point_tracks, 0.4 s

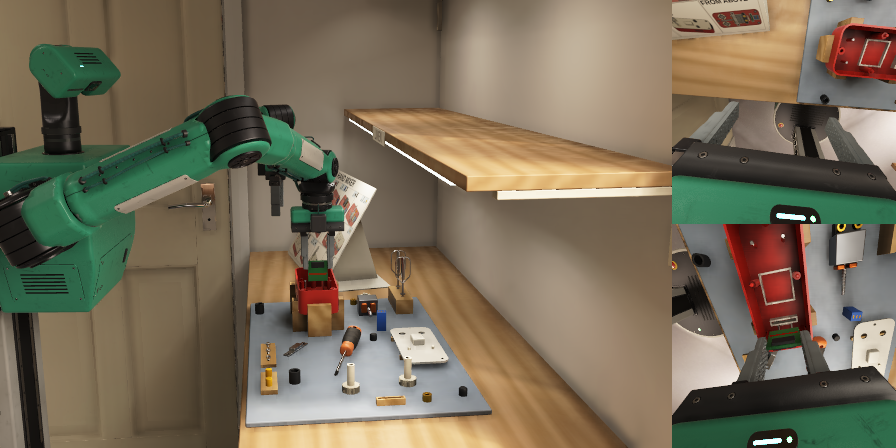R -39 83 1601, 1 98 22, 100 -3 9, 41. L -142 -43 1810, 0 98 21, 1 21 -98, 110. Base. Camera 577, -1 -98 -21
0: (316.1, 207.0, 1.575)
1: (302.6, 262.2, 1.599)
2: (330.9, 261.3, 1.604)
10: (275.7, 156.0, 1.784)
11: (274.7, 210.5, 1.746)
12: (278.4, 200.4, 1.873)
base: (0.000, 0.000, 0.000)

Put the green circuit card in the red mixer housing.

0: (317.2, 225.4, 1.578)
1: (305.4, 280.1, 1.603)
2: (329.1, 279.4, 1.608)
10: (275.7, 156.0, 1.784)
11: (274.7, 210.6, 1.746)
12: (278.4, 200.4, 1.873)
